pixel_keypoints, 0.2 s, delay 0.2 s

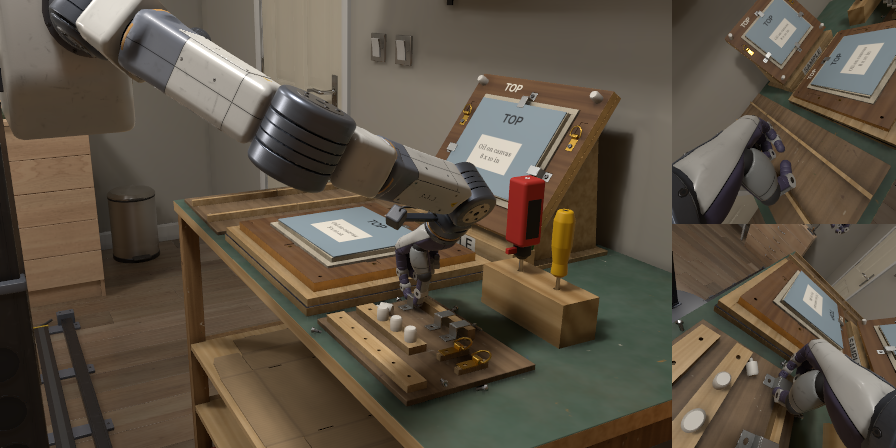R 126 116 1151, 0 95 30, -42 -27 86, 5, tips 15 33 124, 16 61 125, 7 44 69, -10 41 61, -21 40 55. L -215 -209 1618, 0 95 30, -100 1 -3, 5, tips 18 -33 106, 18 -61 108, 6 -43 74, -10 -40 66, -22 -39 60. Base. Camera 493, 0 -95 -30

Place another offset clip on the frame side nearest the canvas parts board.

R576455493577565495571558491t501504499i500496499m500500500r500500500l500500500 L404284500400363500414363500t500500500i500500500m500499500r500500500l500500500 B500500500
